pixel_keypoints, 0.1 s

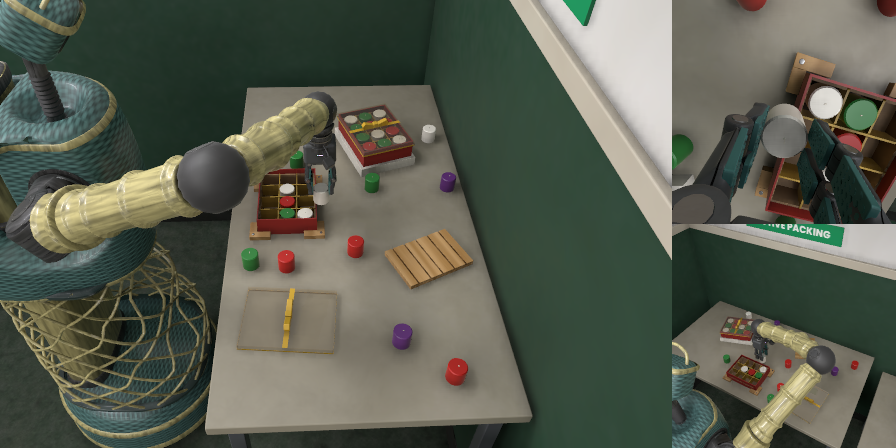R -40 -107 1482, 1 71 71, -100 3 -3, 40. Base. Camera 1098, 1 -71 -71

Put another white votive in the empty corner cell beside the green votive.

R463390494474443494456444494 B500500500
